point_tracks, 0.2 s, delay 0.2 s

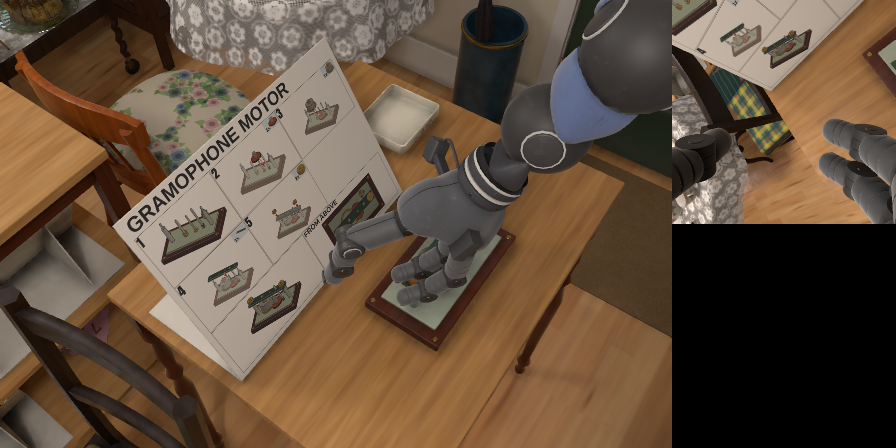R 48 60 730, -50 54 68, 85 17 50, 72, tips 0 -54 177, 15 40 178, -15 40 178. Base. Camera 882, -4 -58 -81
0: (443.1, 218.5, 0.649)
1: (343.3, 270.7, 0.707)
2: (410.3, 280.9, 0.753)
3: (0.000, -0.054, 0.177)
4: (0.015, 0.040, 0.178)
5: (-0.015, 0.040, 0.178)
base: (0.000, 0.000, 0.000)

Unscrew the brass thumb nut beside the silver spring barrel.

0: (449.3, 180.2, 0.669)
1: (379.9, 233.5, 0.758)
2: (427.7, 253.9, 0.763)
3: (0.000, -0.036, 0.177)
4: (0.015, 0.028, 0.178)
5: (-0.015, 0.028, 0.178)
